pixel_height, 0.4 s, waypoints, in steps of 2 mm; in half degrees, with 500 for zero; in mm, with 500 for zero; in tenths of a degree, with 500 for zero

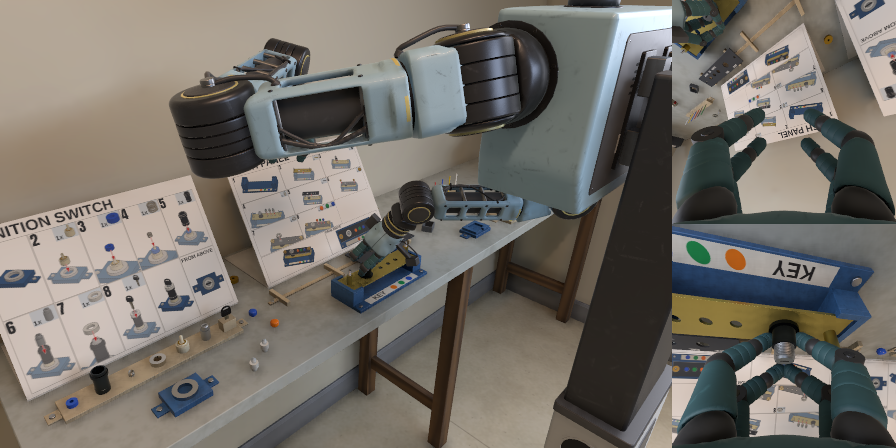R 63 565 958, -46 83 32, -58 -1 -81, 18, tips 19 -17 130, 19 17 131, -19 6 127, -19 -6 127. L -100 293 945, -8 84 54, -99 0 -15, 39, tips 19 28 131, 19 -28 131, -19 -28 131, -19 28 131. Base. Camera 1454, 0 44 90, 100 -1 0

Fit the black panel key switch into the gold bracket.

R360262444500500500508t500495500i500505500m500505501r500495501 L285149580500500500501i500500500m500500500r500501500
